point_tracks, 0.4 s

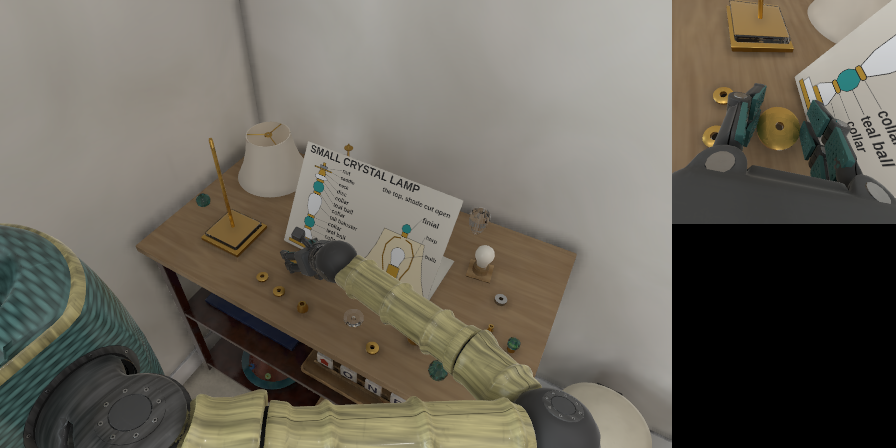R -91 76 1165, -40 0 91, 84 -41 37, 54. Base. Camera 943, -3 -70 -71
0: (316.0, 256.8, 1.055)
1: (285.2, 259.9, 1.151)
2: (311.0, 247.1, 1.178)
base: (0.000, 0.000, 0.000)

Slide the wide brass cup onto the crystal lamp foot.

0: (304.4, 218.9, 1.023)
1: (271.6, 228.6, 1.113)
2: (292.5, 215.6, 1.142)
